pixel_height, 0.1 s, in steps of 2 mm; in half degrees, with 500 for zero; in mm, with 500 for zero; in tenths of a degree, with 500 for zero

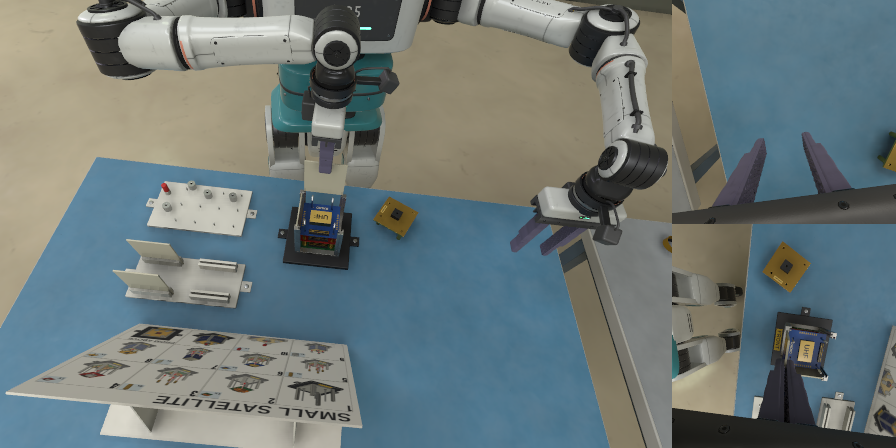R 24 538 453, 0 100 0, -8 0 -100, 2. L 451 614 333, 0 100 0, -100 0 8, 52. Base. Camera 1603, 7 86 51, 100 -8 0

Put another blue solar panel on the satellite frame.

R325166530500500500498 L530245494
